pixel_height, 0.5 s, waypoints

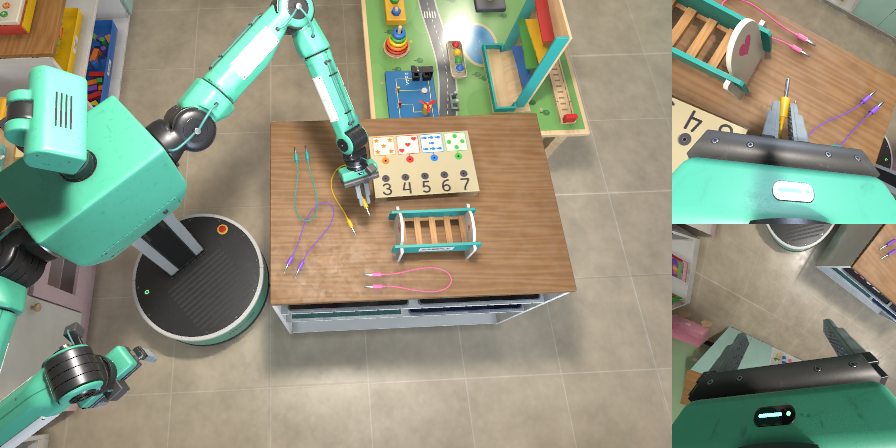R -415 1004 35, 0 100 0, 72 0 69, 110. L 102 1335 574, 21 79 -57, -94 0 -34, 12. Base. Camera 1491, 1 94 35, 100 -1 0

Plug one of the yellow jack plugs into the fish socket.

R126377486500500500500 L363197176500500500488
